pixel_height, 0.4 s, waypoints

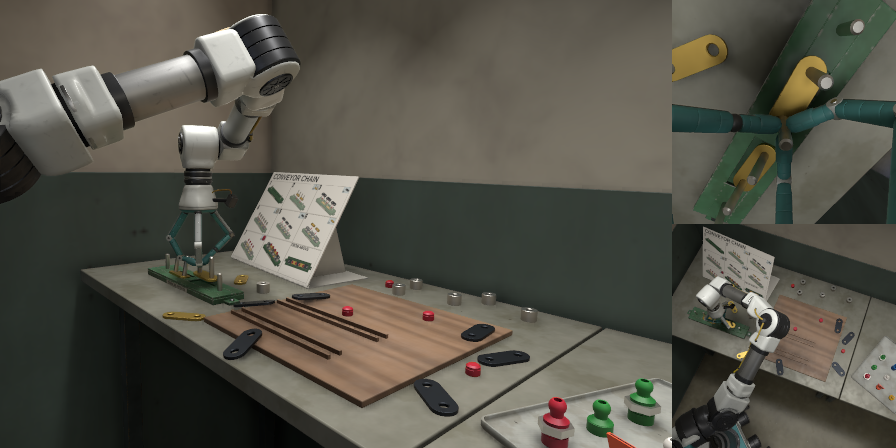R -299 253 1024, 1 100 0, -72 0 -70, 6, tips 0 -9 167, 8 4 167, -8 5 167. Base. Camera 285, 0 13 99, 100 -2 0

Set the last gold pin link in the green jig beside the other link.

R195276025500503501494t500504497i492496495m508497496 B500500500
